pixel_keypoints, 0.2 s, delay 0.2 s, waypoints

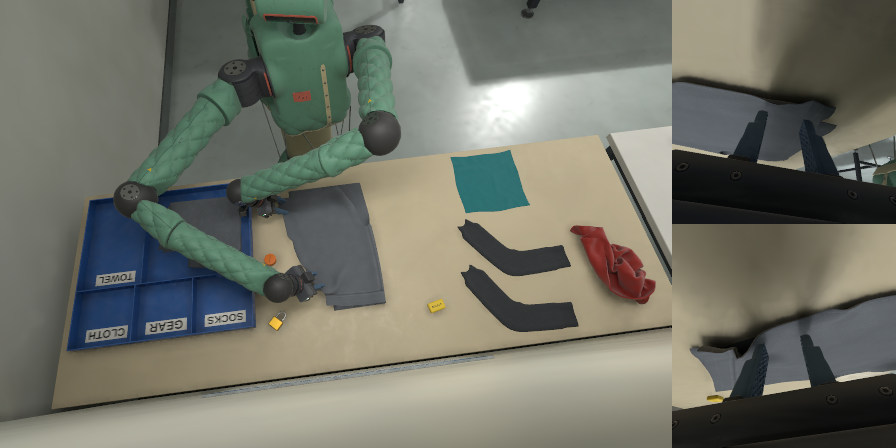R -65 195 1221, 50 3 86, -52 -79 33, 38. L -197 -65 1329, 57 19 80, -21 -90 37, 38. Base. Camera 1237, -2 -37 -93

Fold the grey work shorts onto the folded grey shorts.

R460589501484593501476573501 L423461501446463500448483500 B500499500
